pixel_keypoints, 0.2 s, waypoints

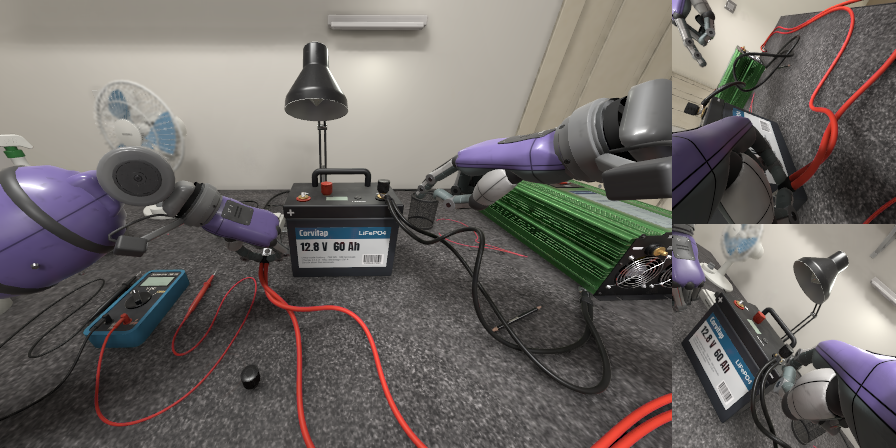R 174 -11 316, 1 65 76, -48 -66 58, 0, tips 33 78 94, 29 110 122, 5 41 64, -10 37 59. L -128 66 418, 3 61 79, -100 3 1, 1, tips 18 -35 107, 19 -56 109, 6 -46 61, -10 -44 55. Base. Head 0 29. Camera 347, 0 -88 -48

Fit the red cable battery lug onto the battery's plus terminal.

R669366499t501500501i501500500m500500500r500500500 L406458409426531430435530430t503477485i505522483m500500501r500501500
